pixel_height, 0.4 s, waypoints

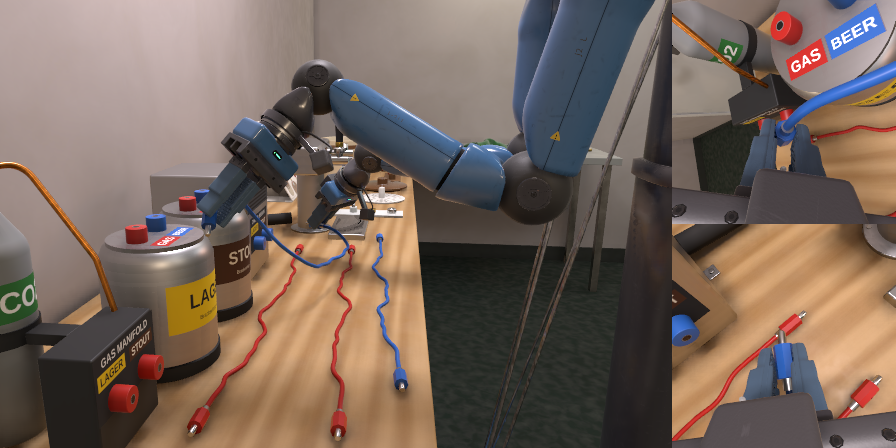R -42 317 1276, -53 74 42, 61 -1 79, 17. L -160 169 733, -61 71 -36, 45 68 58, 17. Base. Camera 410, 0 25 97, 100 0 0

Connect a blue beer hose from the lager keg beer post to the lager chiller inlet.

R310225090499463500483 L190189263552482521483 B500500500
